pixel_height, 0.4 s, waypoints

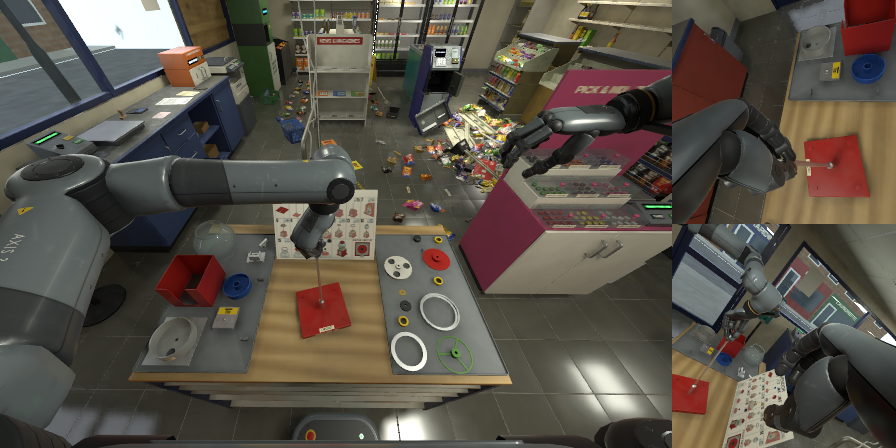R 360 235 387, -40 91 8, -90 -40 17, 35, tips 17 21 124, 26 72 125, 6 72 124, -13 41 67. L -47 442 349, 23 95 21, 71 -31 63, 0, tips 19 -44 122, 24 -57 124, 6 -49 123, -14 -42 57. Base. Head 0 46. Camera 808, 0 72 69, 100 0 0

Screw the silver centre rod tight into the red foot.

R520164573500500500501t500499500i500500500m500500500r500500500 L316246366500500500523t498516502i501491501m500481502r500502510
